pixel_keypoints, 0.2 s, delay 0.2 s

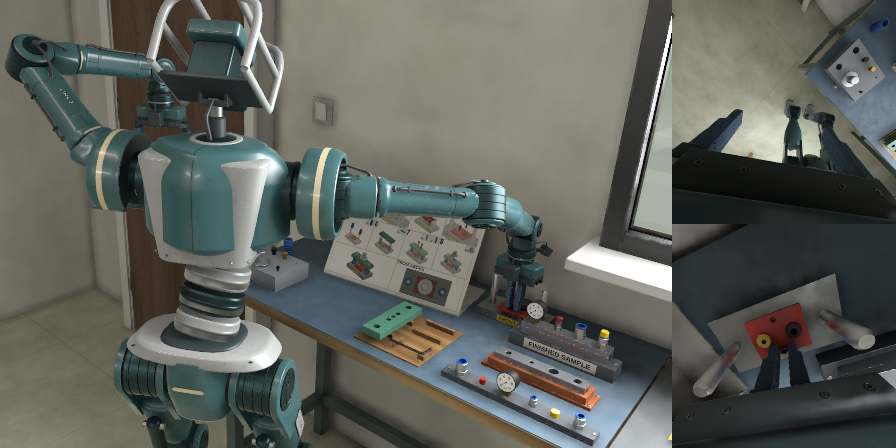R 449 202 1631, -5 94 35, 67 29 -68, 13. L -440 -181 1649, -5 93 36, 98 11 -16, 110. Base. Camera 1597, 5 -93 -36

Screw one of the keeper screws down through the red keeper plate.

R682553500671615498680620502 B500500500
